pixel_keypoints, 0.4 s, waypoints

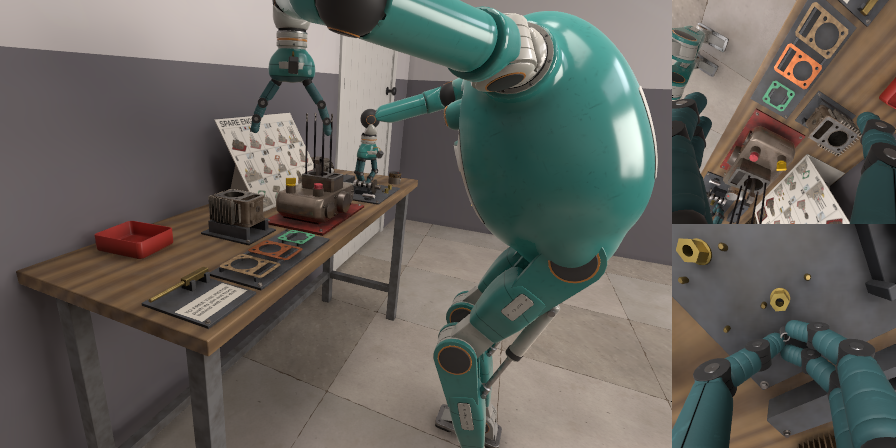R 116 -163 1554, -4 94 33, -81 16 -56, 0, tips 0 -8 145, 12 10 147, -12 4 145. L -91 -200 830, -4 94 34, -100 -1 -9, 126, tips 0 75 145, 12 -74 147, -12 -74 147. Base. Camera 1063, 4 -94 -33

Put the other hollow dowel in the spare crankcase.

R531354471t500503498i500495498m500499500 L444328490415422464471416515t500484500i500518500m500518500 B500500500
